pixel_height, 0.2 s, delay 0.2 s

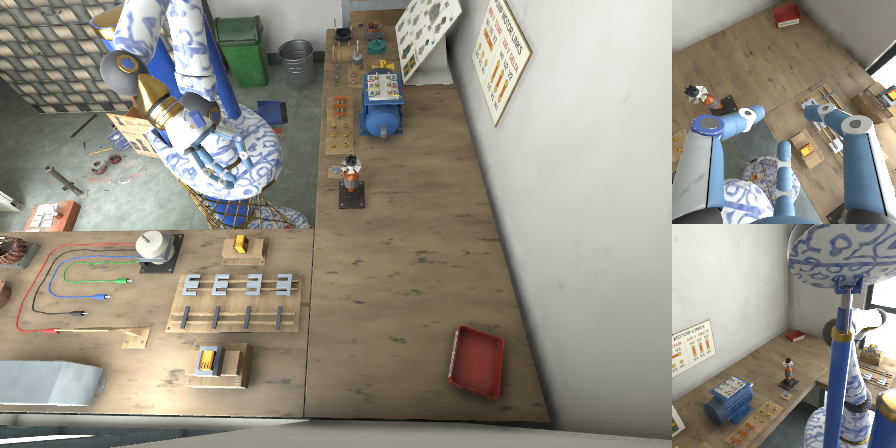R -240 509 433, 61 71 -35, -76 39 -52, 52, tips 0 -34 147, 29 17 147, -29 17 147. Base. Camera 812, -5 86 51, 100 5 0

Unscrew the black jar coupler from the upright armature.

R258166287514485511499t500499500i500500500m500500500 B500500500
